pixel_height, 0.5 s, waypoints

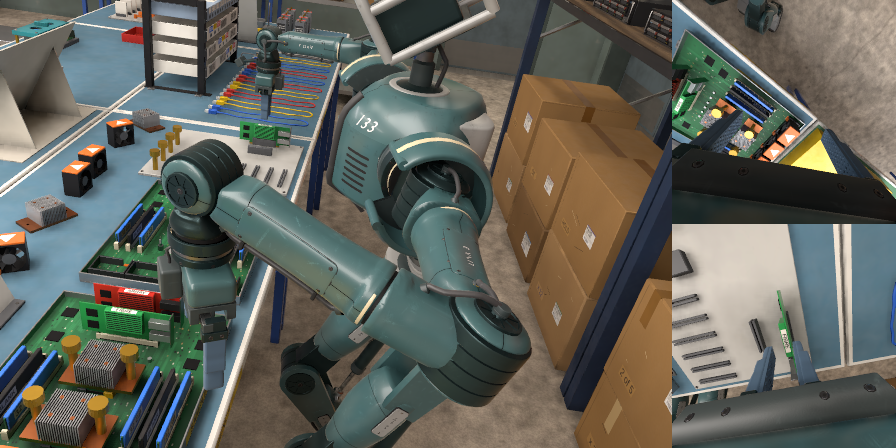R -135 575 1575, 0 100 -1, 10 1 100, 26. L -98 461 497, 0 100 0, 37 0 -93, 110. Base. Camera 679, 6 50 86, 99 -12 0

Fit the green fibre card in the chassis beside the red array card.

R264126060504500501500 L202339218 B500500500
